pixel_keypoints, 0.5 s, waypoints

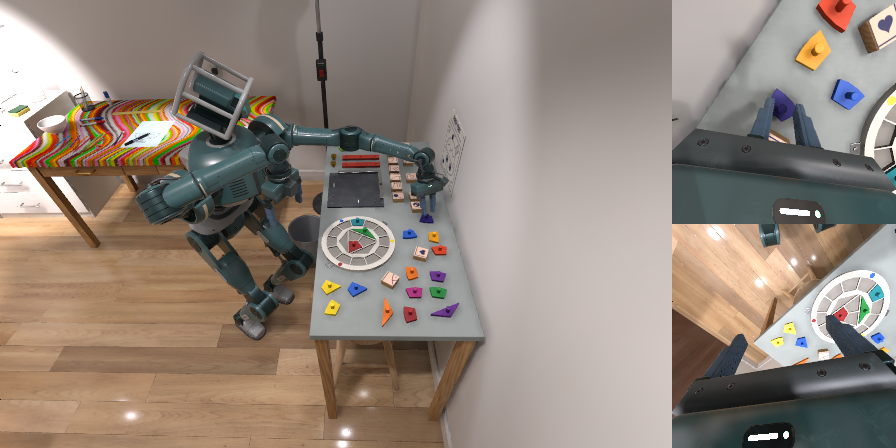R -146 -40 1030, 4 71 70, 53 -61 59, 110. L 353 -52 1339, 18 89 42, -92 31 -26, 28. Base. Camera 967, -4 -71 -70

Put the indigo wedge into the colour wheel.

L588442515585487515594483513 B500500500
